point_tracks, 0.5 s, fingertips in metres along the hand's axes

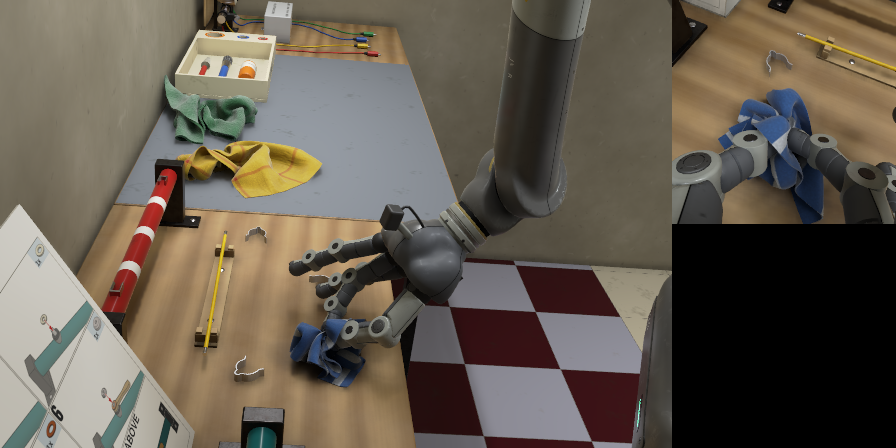R 5 125 902, -76 63 12, -34 -56 76, 1, tips 0 -14 176, 30 100 174, 0 10 178, -30 99 174. Base. Camera 586, 9 -87 -48
0: (416.0, 263.8, 0.887)
1: (342.2, 331.2, 0.894)
2: (336.4, 319.9, 0.910)
3 thumb: (0.000, -0.014, 0.176)
4 index: (0.030, 0.100, 0.174)
5 middle: (0.000, 0.010, 0.178)
6 ring: (-0.030, 0.099, 0.174)
base: (0.000, 0.000, 0.000)

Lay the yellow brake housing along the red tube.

0: (416.7, 264.1, 0.886)
1: (345.9, 337.5, 0.886)
2: (334.2, 314.6, 0.918)
3 thumb: (0.000, -0.023, 0.176)
4 index: (0.030, 0.125, 0.157)
5 middle: (0.000, 0.021, 0.178)
6 ring: (-0.030, 0.125, 0.157)
